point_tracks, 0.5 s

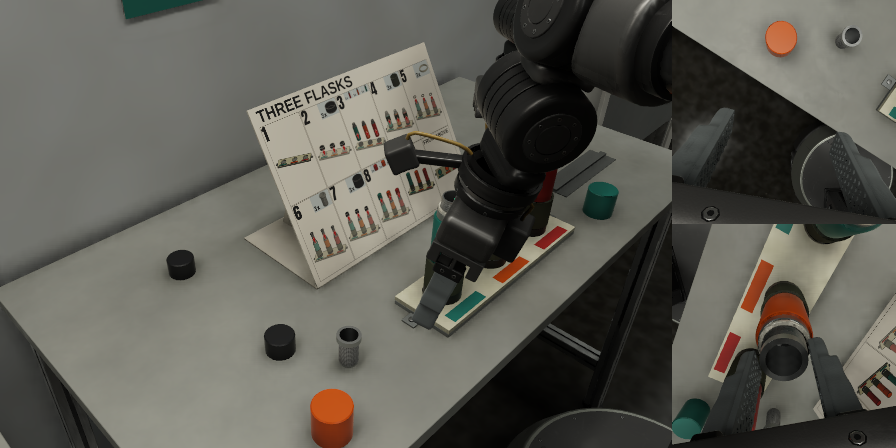R 254 -100 964, 0 82 57, -100 -6 8, 37. L 102 62 626, -24 72 66, 43 -53 73, 74. Base. Camera 687, 0 -81 -58
0: (516.9, 81.1, 0.895)
1: (523.2, 157.6, 0.961)
2: (484.5, 155.7, 0.966)
10: (487.5, 195.3, 0.548)
11: (453.2, 259.2, 0.661)
12: (423.5, 316.9, 0.592)
base: (0.000, 0.000, 0.000)

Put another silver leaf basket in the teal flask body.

0: (516.9, 70.0, 0.897)
1: (526.9, 147.5, 0.962)
2: (481.0, 145.4, 0.967)
10: (475.5, 198.3, 0.563)
11: (442.8, 267.2, 0.668)
12: (419.7, 311.0, 0.614)
